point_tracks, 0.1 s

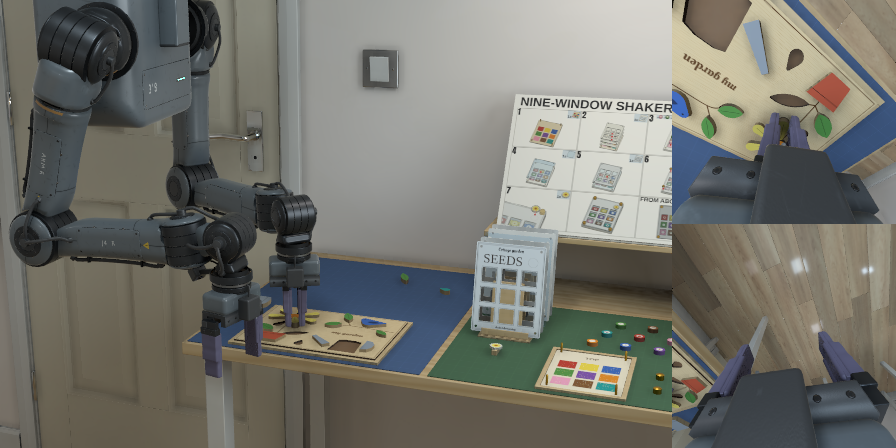R -169 222 1696, 1 96 26, -55 22 -81, 94. L -79 183 1984, 1 96 26, -100 3 -8, 15. Base. Camera 720, 0 -97 -26
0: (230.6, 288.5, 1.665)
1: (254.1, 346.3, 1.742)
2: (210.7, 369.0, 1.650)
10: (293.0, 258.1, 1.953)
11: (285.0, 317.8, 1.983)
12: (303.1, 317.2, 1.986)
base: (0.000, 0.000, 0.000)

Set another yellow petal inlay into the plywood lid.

0: (230.7, 288.3, 1.664)
1: (254.1, 346.1, 1.742)
2: (210.8, 368.9, 1.650)
10: (293.0, 260.4, 1.954)
11: (288.9, 319.9, 1.984)
12: (299.2, 319.5, 1.986)
